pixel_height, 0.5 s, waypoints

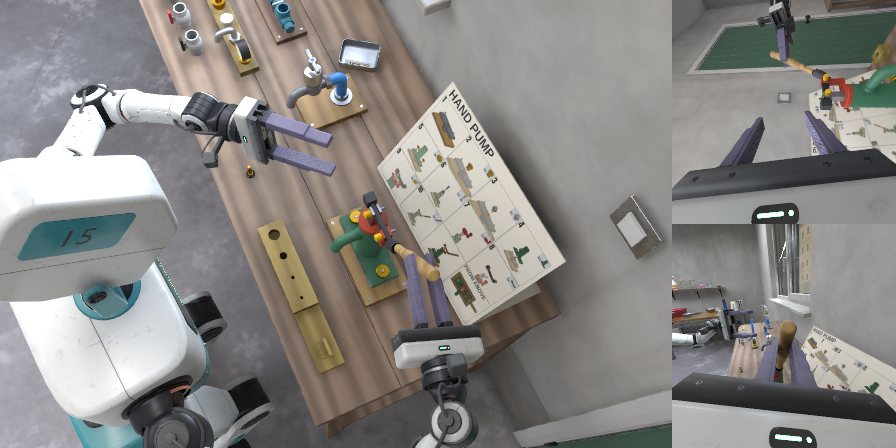R 146 1007 332, -14 10 99, 97 20 11, 19. L -7 1030 541, 90 -13 -41, 7 98 -16, 75. Base. Camera 1375, 1 93 37, 100 -1 0

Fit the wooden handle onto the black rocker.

R414261354499499500490 L325154346 B500500500
